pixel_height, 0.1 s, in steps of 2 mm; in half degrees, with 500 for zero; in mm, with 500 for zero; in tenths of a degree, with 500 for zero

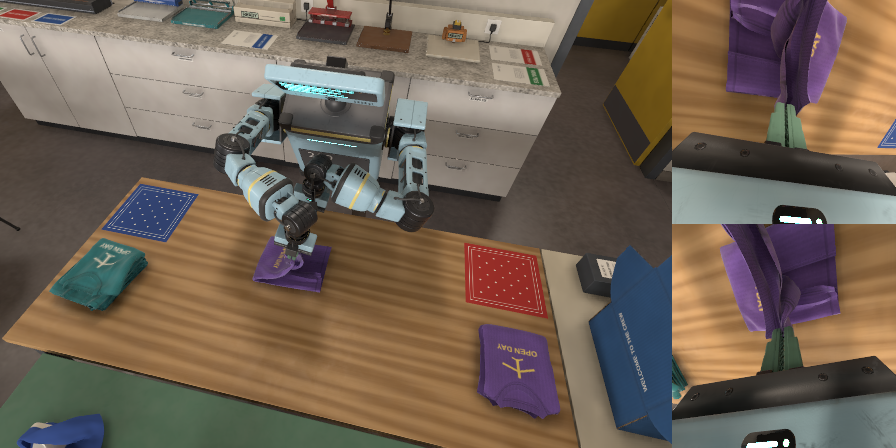R -101 911 690, -15 97 17, 96 19 -20, 4. L -74 909 834, -23 97 -10, -96 -20 20, 2. Base. Camera 1865, 3 74 67, 100 -4 0

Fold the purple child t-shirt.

R296258470500500502497 L308223470501500506498 B500500500
